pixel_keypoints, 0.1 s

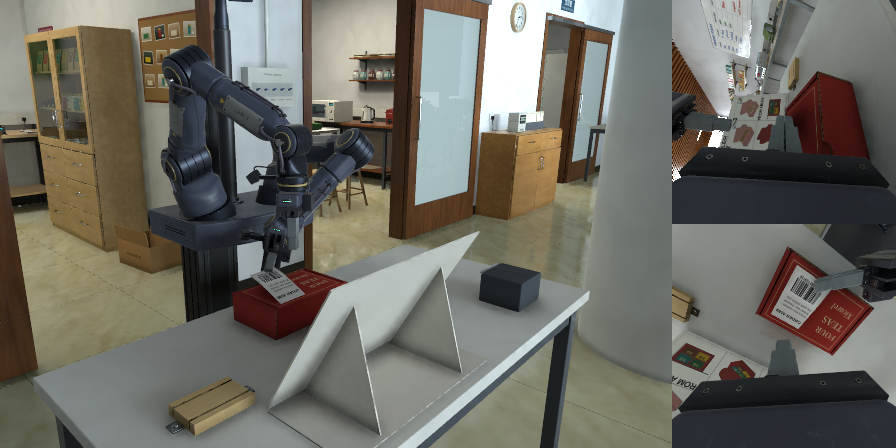R -94 43 1128, -1 97 26, 12 -25 96, 0. L -161 110 1233, -1 42 -91, -20 89 41, 0. Base. Camera 538, 1 -97 -26

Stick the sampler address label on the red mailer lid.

R456447500456531497458525503 L437541504432578504432572506 B500500500
